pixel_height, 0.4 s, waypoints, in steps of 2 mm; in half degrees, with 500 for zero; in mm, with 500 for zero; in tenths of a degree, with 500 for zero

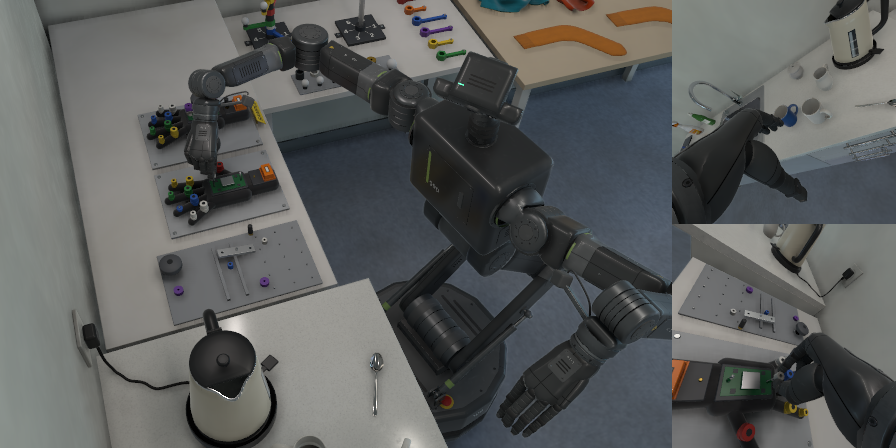R -265 1298 1179, 0 100 -5, -9 -5 -99, 2, tips 15 34 124, 16 57 125, 7 45 63, -10 42 56, -22 42 51. L 356 1051 480, 0 100 0, 83 0 55, 96, tips 15 12 123, 21 -106 124, 4 -106 125, -13 -107 122, -28 -104 102. Base. Camera 2250, 3 78 62, 100 -4 0

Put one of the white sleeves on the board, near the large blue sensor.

R211174473500500500498t502510497i501490497m500500500r500500500l501499500
